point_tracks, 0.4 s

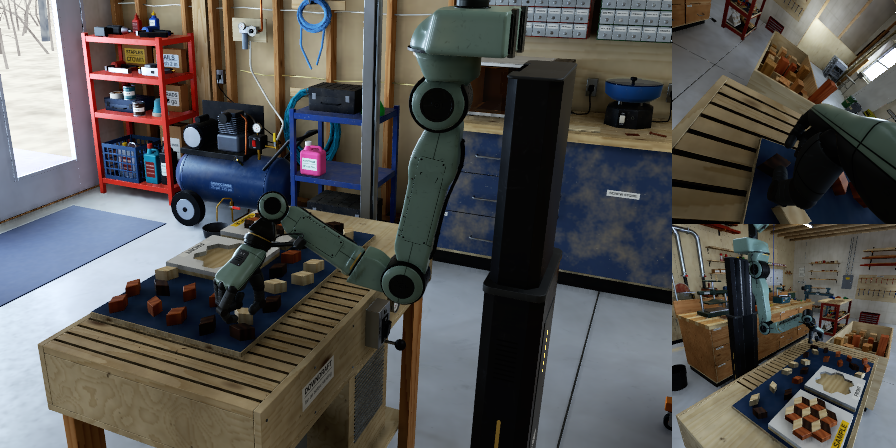R -213 215 1578, 0 93 36, -67 26 -69, 20, tips 22 29 130, 23 83 131, 8 53 90, -13 49 79. Base. Camera 827, 0 -93 -36
0: (239.2, 269.3, 1.536)
1: (248.5, 314.1, 1.592)
2: (235.0, 320.3, 1.564)
3: (0.022, 0.029, 0.130)
4: (0.023, 0.083, 0.131)
5: (0.008, 0.053, 0.090)
6: (-0.013, 0.049, 0.079)
base: (0.000, 0.000, 0.000)

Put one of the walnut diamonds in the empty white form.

0: (239.7, 274.7, 1.539)
1: (249.1, 319.0, 1.596)
2: (235.1, 325.6, 1.567)
3: (0.022, 0.028, 0.129)
4: (0.022, 0.084, 0.131)
6: (-0.014, 0.048, 0.079)
